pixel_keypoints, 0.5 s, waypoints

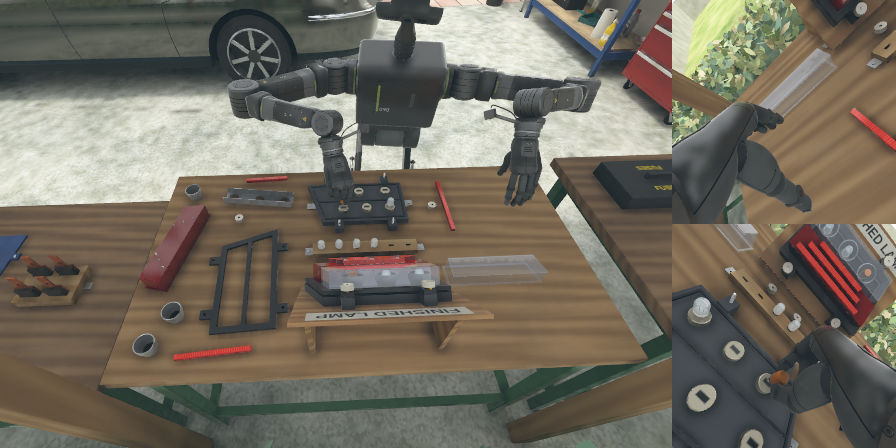R 24 -78 979, 1 64 77, 30 73 -61, 6, tips 15 31 124, 15 61 125, 7 45 63, -10 42 56, -22 42 51. L 476 -106 918, 0 63 78, 11 -77 63, 96, tips 15 12 123, 21 -106 124, 4 -106 125, -13 -107 122, -28 -104 102. Base. Camera 783, -1 -63 -77

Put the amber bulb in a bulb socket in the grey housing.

R506418505505459503507465509t501514496i502487496m500500500r500500500l501499500 L686391500663422500671465500 B500500500
